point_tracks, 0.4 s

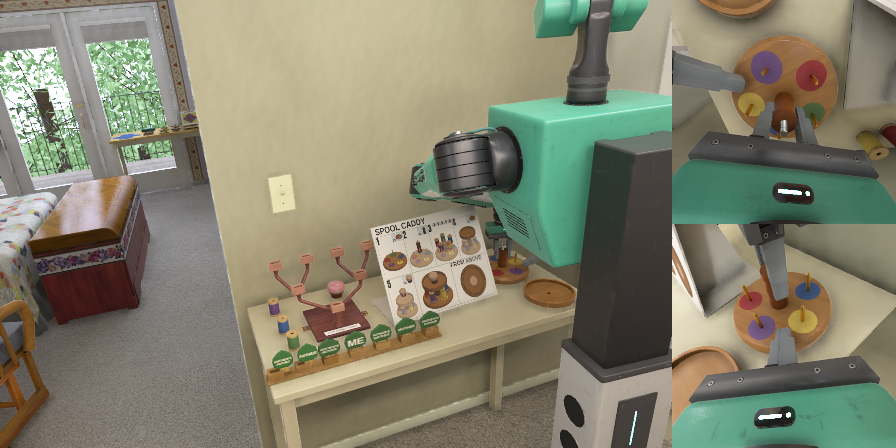R 656 134 1657, -75 47 47, 29 -41 87, 0. L 577 106 1669, 9 92 38, -100 9 2, 30. Base. Camera 849, -9 -92 -38
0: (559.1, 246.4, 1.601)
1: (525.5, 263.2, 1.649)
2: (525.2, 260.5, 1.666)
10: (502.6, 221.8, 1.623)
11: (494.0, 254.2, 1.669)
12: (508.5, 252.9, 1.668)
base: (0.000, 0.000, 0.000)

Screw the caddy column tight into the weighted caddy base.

0: (559.0, 249.4, 1.604)
1: (526.1, 266.9, 1.651)
2: (525.7, 264.1, 1.668)
10: (502.7, 222.1, 1.623)
11: (495.3, 253.5, 1.676)
12: (507.5, 254.4, 1.661)
